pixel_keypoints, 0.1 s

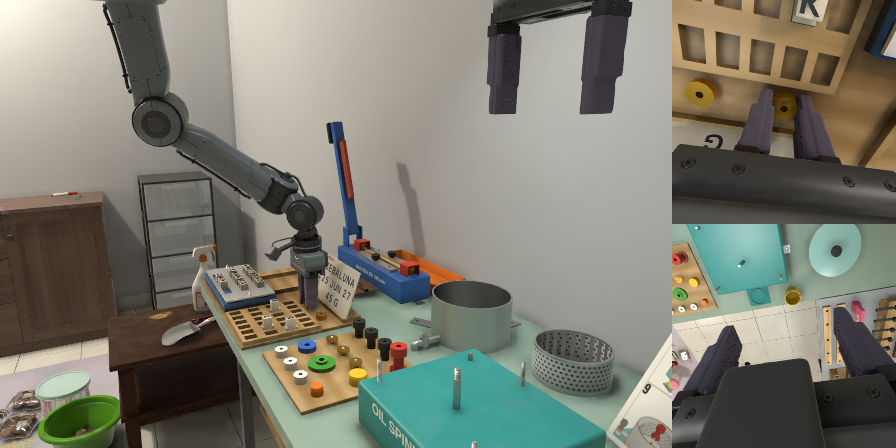R 190 -112 439, 2 97 23, 43 20 -88, 94. L -64 178 1123, 2 97 23, -43 -20 88, 24. Base. Camera 455, -2 -97 -23

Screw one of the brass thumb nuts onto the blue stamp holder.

R718118499 L470539500469608497474616503 B500500500
